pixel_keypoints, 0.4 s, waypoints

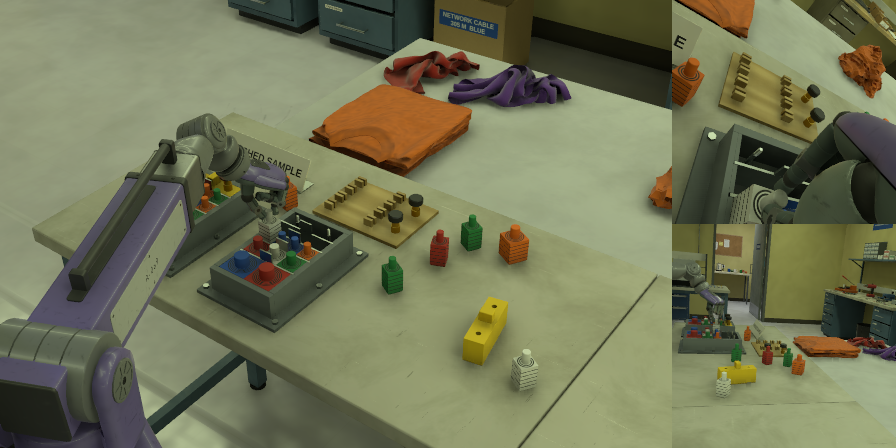R -128 -23 1767, 3 81 58, 87 -30 38, 0, tips 16 40 121, 15 64 122, 7 33 70, -8 29 64, -17 31 56. Base. Camera 1115, -3 -82 -58

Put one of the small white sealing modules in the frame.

R425406504424491503437484504t501508497i501491498m500500500r500500499l500500501 B500500500
